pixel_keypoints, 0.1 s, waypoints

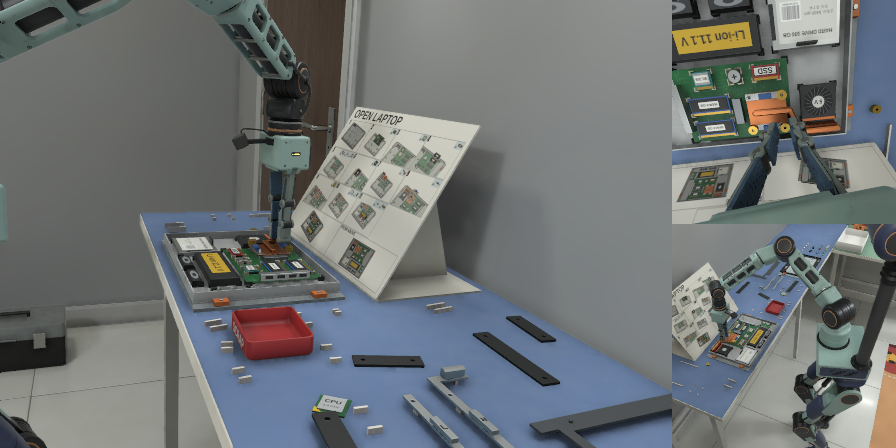R -107 11 1145, -7 97 24, -52 -24 82, 20. Base. Camera 329, 7 -97 -23

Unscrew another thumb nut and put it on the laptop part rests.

R446414500444511498443503503 B500500500
